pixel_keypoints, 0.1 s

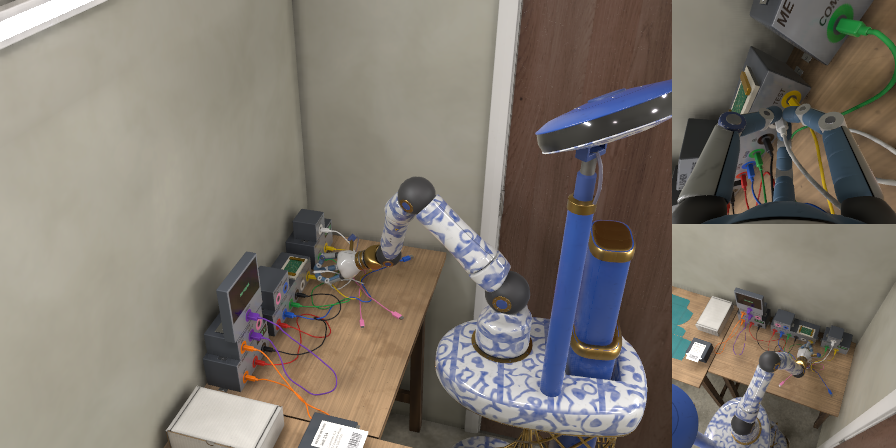R -51 147 2176, -82 23 52, 45 83 34, 5, tips 0 -11 145, 8 3 143, -10 7 145. Base. Camera 2189, -4 -84 -54

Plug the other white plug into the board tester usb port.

R515557498482567499484573497t500504498i498499499m505496497 B500500500
